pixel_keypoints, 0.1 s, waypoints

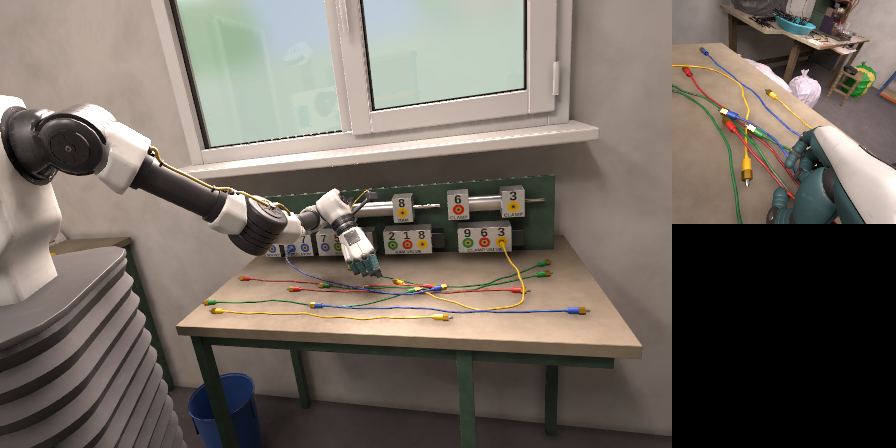R 111 132 1021, 47 83 30, 13 28 -95, 14, tips 17 27 107, 17 67 108, 6 44 74, -10 41 66, -21 40 59. Base. Camera 478, -14 -95 -29

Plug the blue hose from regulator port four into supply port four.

R521520500541571496543578503t500501500i500499499m500499499r500501499l500500500 B500500500
